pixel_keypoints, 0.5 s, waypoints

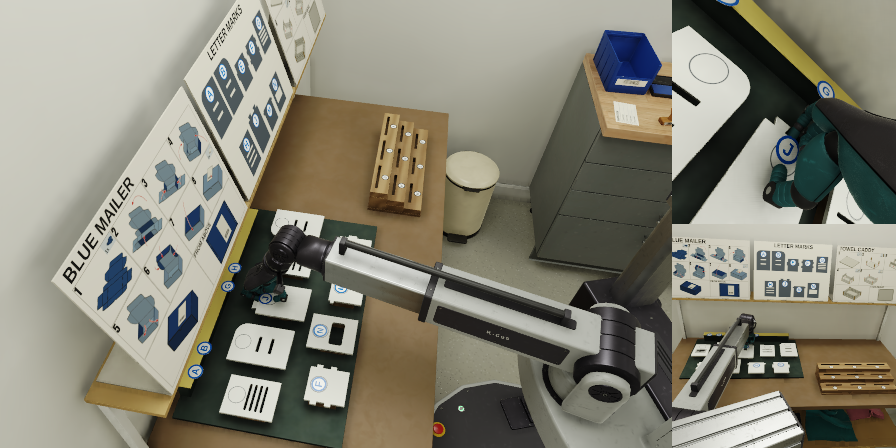R -171 195 1312, 23 68 70, -96 3 28, 15, tips 16 23 104, 17 73 105, 6 34 81, -9 30 74, -17 31 65. Base. Camera 1139, 3 -67 -75

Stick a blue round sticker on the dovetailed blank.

R418572501438615503428614501t500501500i500498500m501500497r500500496l500501500 B500500500
